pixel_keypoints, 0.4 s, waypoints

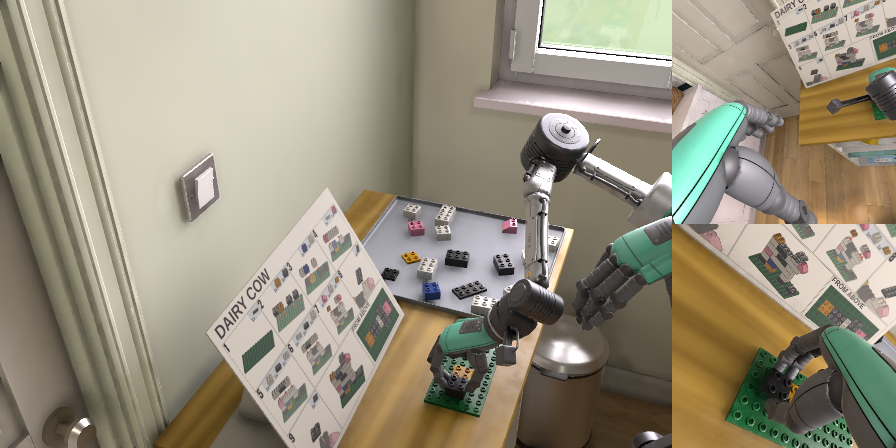R 204 264 1186, 4 83 56, -91 -20 37, 27, tips 16 25 124, 24 67 125, 6 67 125, -10 43 56, -22 42 51. L 355 99 854, 5 84 54, 100 -5 -1, 96, tips 15 12 123, 21 -106 124, 4 -106 125, -13 -107 122, -28 -104 102. Base. Camera 909, -5 -84 -54

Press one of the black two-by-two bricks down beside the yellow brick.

R623657503628741505609732500t501510498i499494499m501496499r500500500l501500500 L810496500 B500500500
